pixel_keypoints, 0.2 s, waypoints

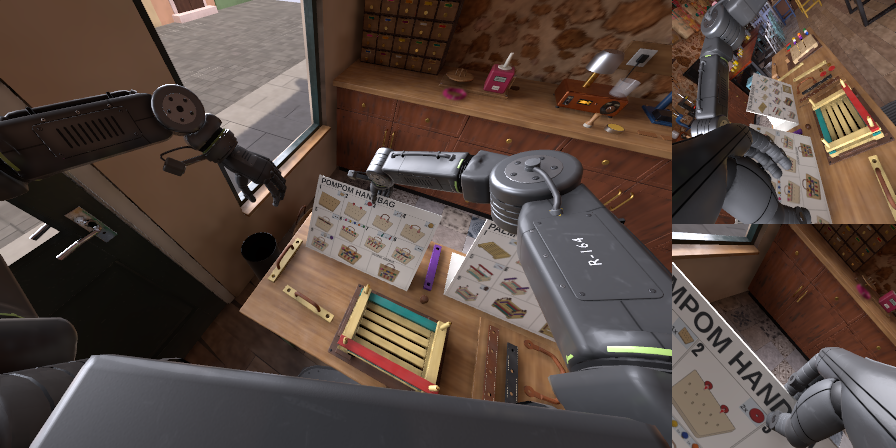R 127 -81 737, -5 71 70, 32 -66 68, 0, tips 13 30 104, 17 41 105, 3 41 104, -11 39 102, -23 42 92. L -155 -53 483, 0 60 80, -99 -10 8, 39, tips 12 -13 105, 18 -65 106, 3 -65 106, -11 -65 102, -23 -67 92. Base. Camera 790, 0 -60 -80

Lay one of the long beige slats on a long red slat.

R544415485537465488538460488t503523490i499486494m501495497r501497498l502498500 L410391500t500501500i500500500m500500500r500500500l500500500 B500500500
